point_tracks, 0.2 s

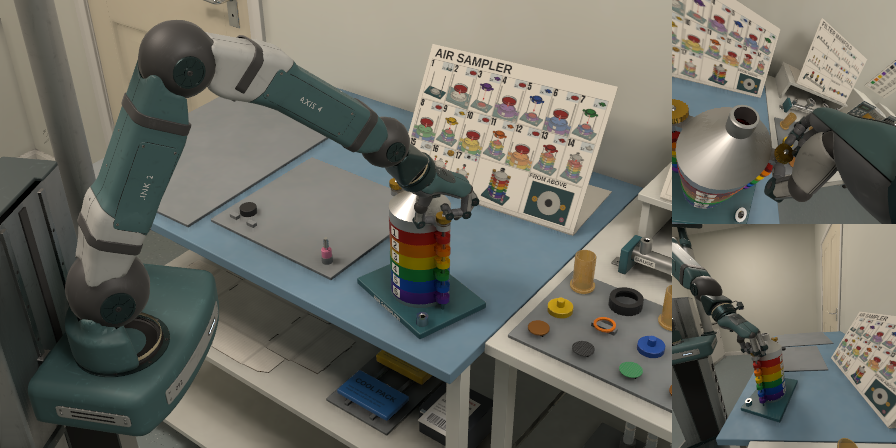R 181 0 1560, 2 74 67, 96 -19 19, 18, tips 16 23 106, 17 70 107, 6 44 74. Base. Camera 1085, -6 -83 -56
0: (447.4, 166.8, 1.480)
1: (432.1, 225.1, 1.557)
2: (453.6, 220.7, 1.564)
3: (0.016, 0.023, 0.106)
4: (0.017, 0.070, 0.107)
5: (0.006, 0.044, 0.074)
base: (0.000, 0.000, 0.000)

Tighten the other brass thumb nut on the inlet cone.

0: (445.1, 162.2, 1.489)
1: (432.8, 225.7, 1.554)
2: (453.0, 219.7, 1.565)
4: (0.017, 0.071, 0.107)
5: (0.006, 0.043, 0.073)
